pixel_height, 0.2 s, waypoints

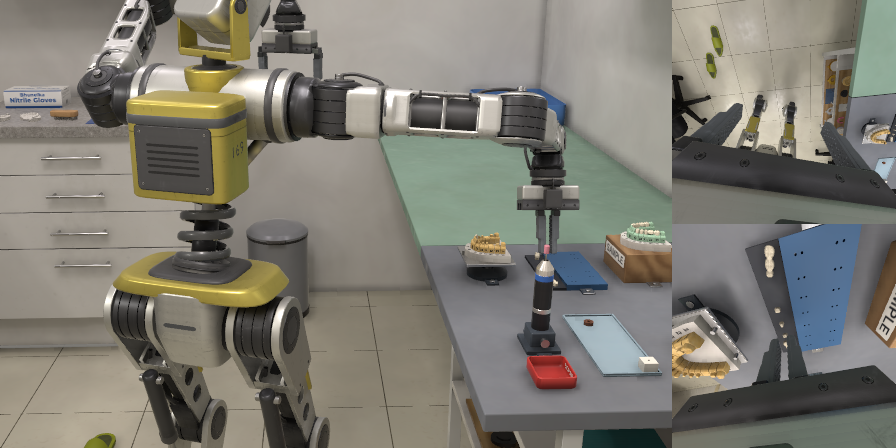R 412 552 1483, 0 95 -30, 100 1 3, 11. L -99 278 1755, 0 100 0, 95 0 -30, 110. Base. Camera 612, 0 32 95, 100 0 0

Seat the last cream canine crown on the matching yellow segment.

R548255043494493498500 L290085334 B500500500
